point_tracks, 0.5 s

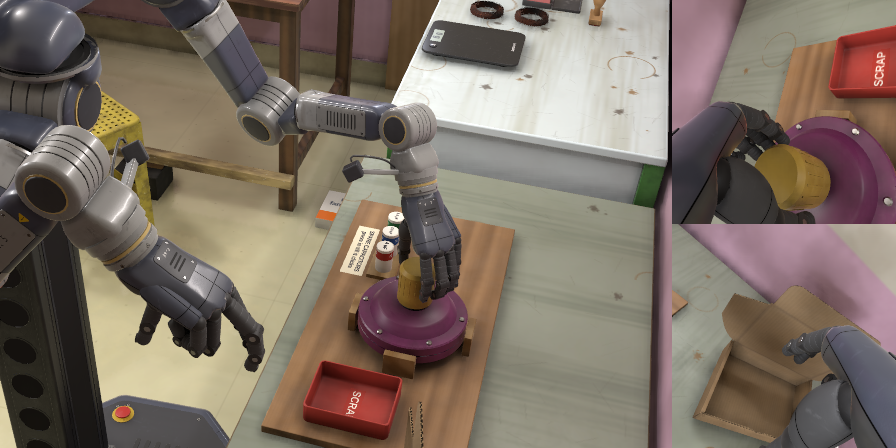R -143 125 1009, -4 79 61, 98 15 -13, 96, tips 15 -12 123, 24 105 124, 6 106 125, -10 40 66, -21 39 60. L 125 81 1522, -7 73 68, -40 -64 65, 66, tips 15 -6 124, 21 -87 126, 4 -87 126, -13 -88 122, -28 -90 109. Base. Camera 1123, 4 -79 -61
0: (191.6, 254.3, 0.936)
1: (143.8, 334.3, 1.016)
2: (251.2, 353.0, 1.001)
3: (0.015, -0.012, 0.123)
4: (0.024, 0.105, 0.124)
5: (0.006, 0.106, 0.125)
6: (-0.010, 0.040, 0.066)
7: (-0.021, 0.039, 0.060)
10: (425.3, 218.5, 1.441)
11: (402.7, 256.8, 1.550)
12: (427.7, 293.8, 1.494)
13: (0.015, -0.006, 0.124)
14: (0.021, -0.087, 0.126)
15: (0.004, -0.087, 0.126)
16: (-0.013, -0.088, 0.122)
17: (-0.028, -0.090, 0.109)
base: (0.000, 0.000, 0.000)

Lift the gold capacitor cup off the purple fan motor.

0: (192.0, 254.6, 0.936)
1: (144.1, 334.5, 1.016)
2: (251.5, 353.2, 1.001)
4: (0.023, 0.106, 0.124)
7: (-0.021, 0.039, 0.059)
10: (421.8, 213.4, 1.451)
11: (428.1, 259.5, 1.554)
12: (401.9, 289.1, 1.496)
15: (0.004, -0.087, 0.125)
